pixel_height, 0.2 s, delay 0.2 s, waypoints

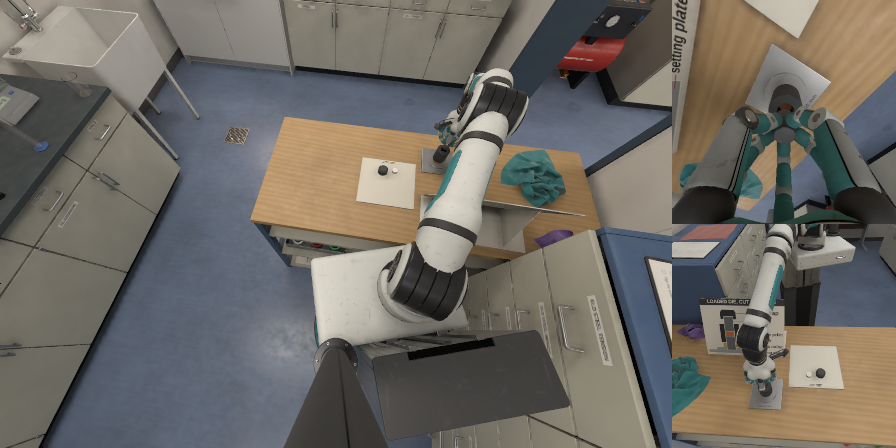R 474 794 723, 5 100 -1, 55 -2 84, 20, tips 0 -17 146, 17 -6 146, 11 15 146, -11 14 146, -17 -5 147. Base. Camera 934, 0 92 40, 100 0 0

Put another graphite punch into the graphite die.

R448141135500500500486t500515492i479506487m488484487r513483488l521507487 B500500500
